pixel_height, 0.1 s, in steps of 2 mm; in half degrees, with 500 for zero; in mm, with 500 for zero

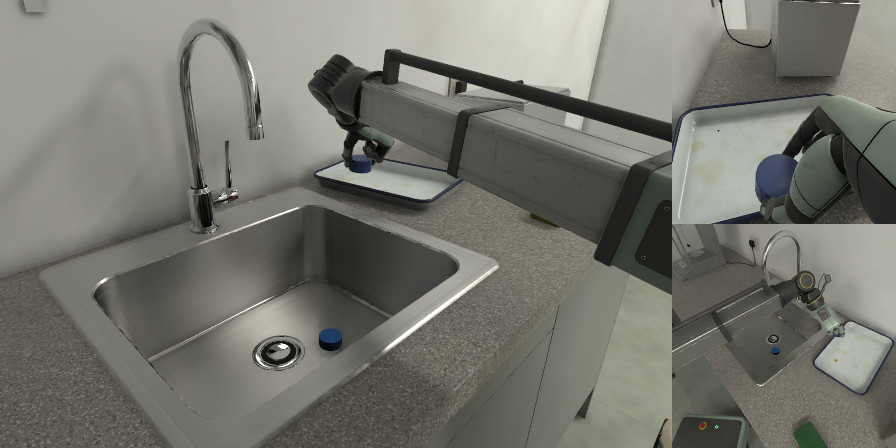R 52 280 919, -22 88 43, 92 4 38, 26, tips 15 18 125, 15 73 125, 6 45 63, -10 43 56. Camera 1274, 0 42 91, 100 1 0

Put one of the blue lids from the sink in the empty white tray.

R361158489498499496485t501515498i502485497m500500500r500500500
